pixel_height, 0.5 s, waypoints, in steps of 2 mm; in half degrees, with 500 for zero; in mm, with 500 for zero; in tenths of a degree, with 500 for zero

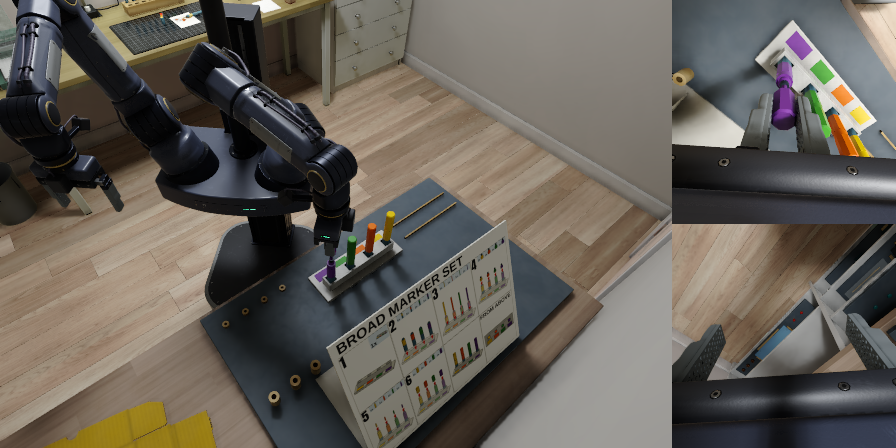R -518 649 564, 0 100 0, 100 0 -9, 110. L 0 694 489, 0 100 0, 18 0 98, 20. Base. Camera 1726, 1 78 62, 100 -2 0

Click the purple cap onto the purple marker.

R090202539 L330248511500500500480 B500500500
